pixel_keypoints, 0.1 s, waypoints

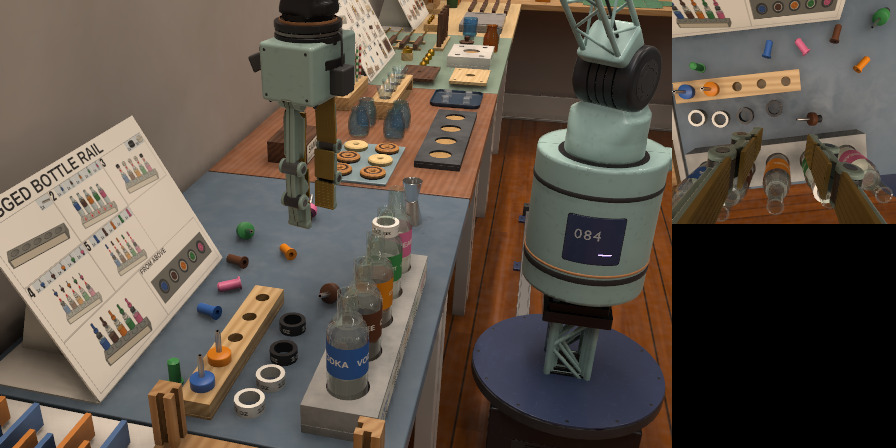R -34 -33 1080, 1 89 45, 49 -40 78, 61. Base. Camera 665, 0 -90 -44

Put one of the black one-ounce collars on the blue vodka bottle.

R454401515446533511464497516 B500500500
